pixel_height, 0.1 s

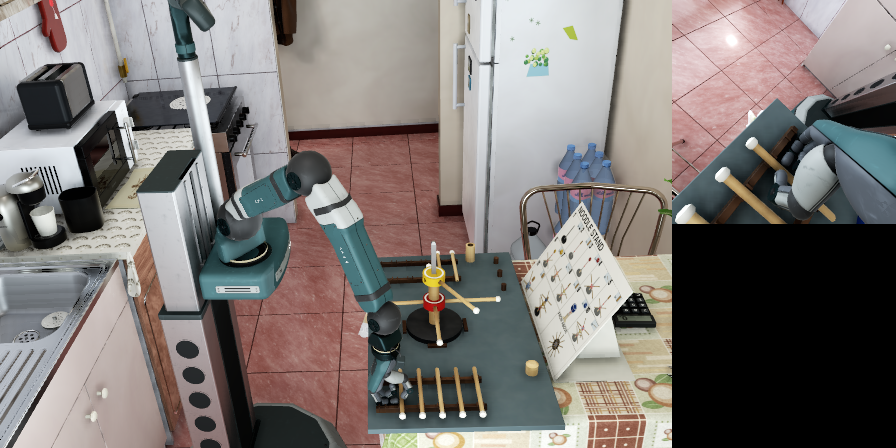R 67 1164 1184, 60 80 -2, -80 60 3, 1, tips 18 35 106, 18 59 107, 6 43 74. Base. Camera 1192, -4 50 87, 100 8 0

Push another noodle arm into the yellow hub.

R403400025500500500502t500497500i500497501m500500500 B500500500
